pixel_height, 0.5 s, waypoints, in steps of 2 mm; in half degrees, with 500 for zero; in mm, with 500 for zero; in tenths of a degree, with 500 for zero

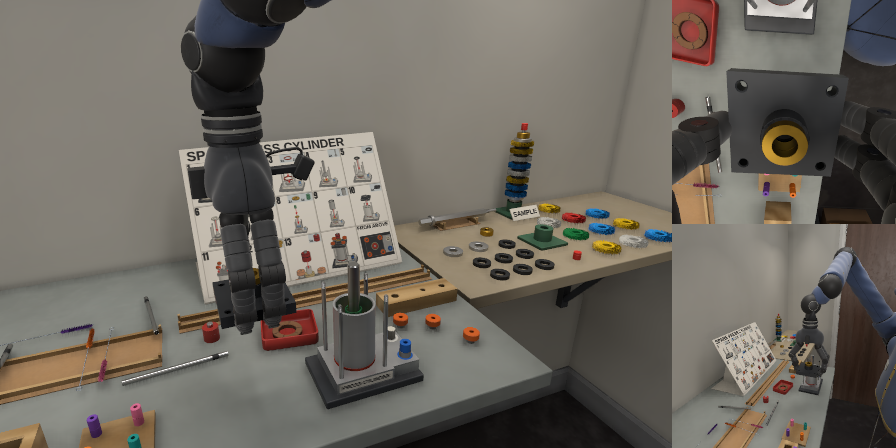R -108 259 452, 0 100 0, 35 0 -94, 78, tips 0 -50 176, 15 50 178, -15 50 178. Base. Camera 1234, -1 36 93, 100 2 0

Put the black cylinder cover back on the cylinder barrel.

R327237511500500500485t500526496i500479497m500479498 B500500500
